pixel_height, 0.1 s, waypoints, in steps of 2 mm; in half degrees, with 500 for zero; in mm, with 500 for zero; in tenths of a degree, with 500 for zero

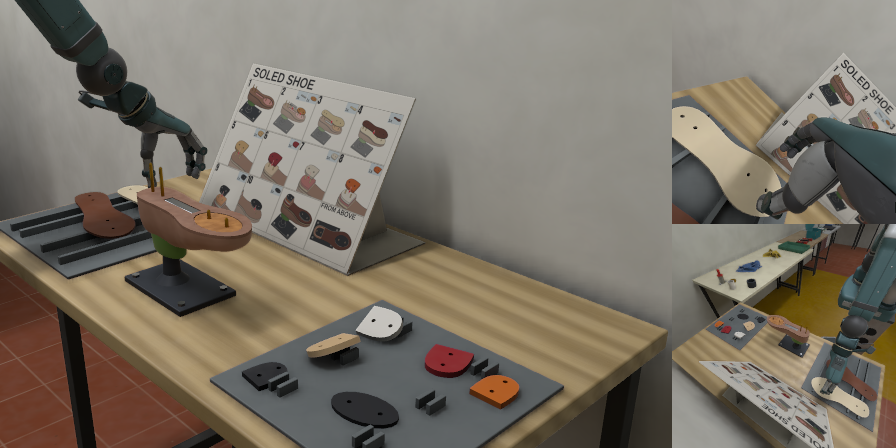R -290 433 1306, 2 100 3, 72 -4 69, 67, tips 15 6 125, 21 88 126, 4 88 126. Base. Camera 1306, 0 37 93, 100 0 0

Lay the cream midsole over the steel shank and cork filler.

R153183420505502510500t501499500i500500500m500499499 B500500500
